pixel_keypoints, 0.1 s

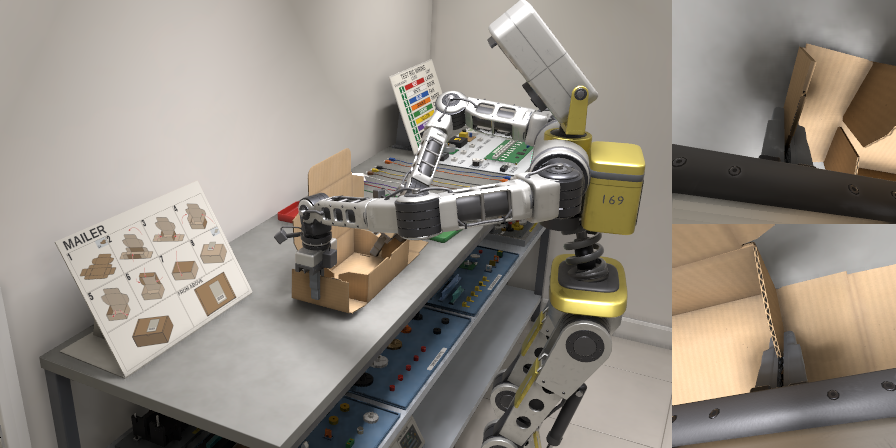R 107 71 1981, -44 71 55, 48 -33 81, 3. L -44 159 1705, 0 92 38, 48 -34 81, 2. Base. Camera 1699, 0 -92 -38

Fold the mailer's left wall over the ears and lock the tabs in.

R560491500538541502539538499 L482513499484583497480587501 B500500500
